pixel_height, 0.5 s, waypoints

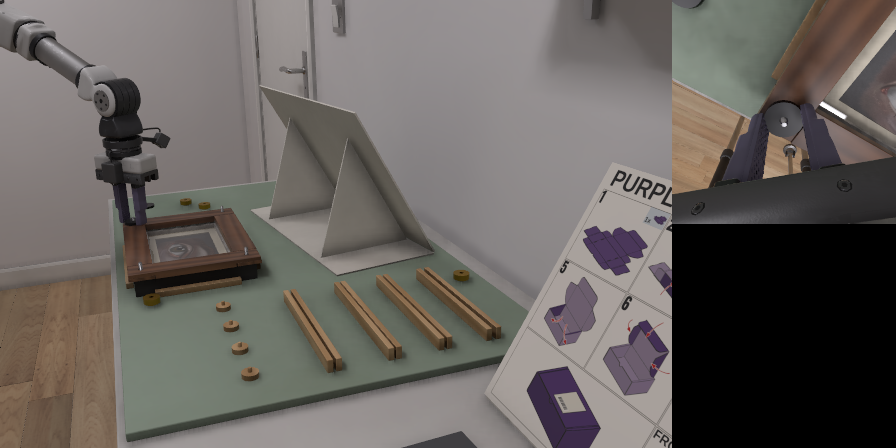R -398 390 1239, 0 100 0, 89 0 -46, 30. Base. Camera 456, -1 32 95, 100 4 0

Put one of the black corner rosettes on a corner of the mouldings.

R132216064500499500514 B500500500
